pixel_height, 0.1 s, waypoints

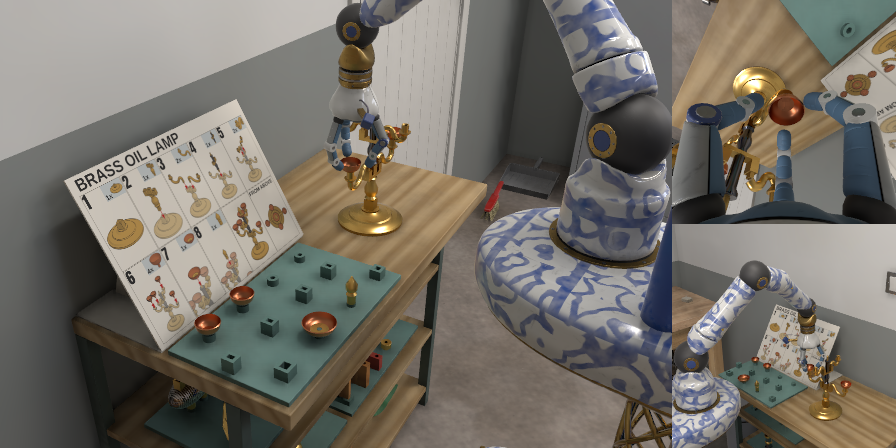R 36 531 1186, -1 100 6, -96 -3 28, 50, tips 0 -33 146, 29 16 146, -28 16 146. Base. Camera 712, 1 49 87, 100 -1 0

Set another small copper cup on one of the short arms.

R341148211510499517502t500498500i501501500m499501500 B500500501
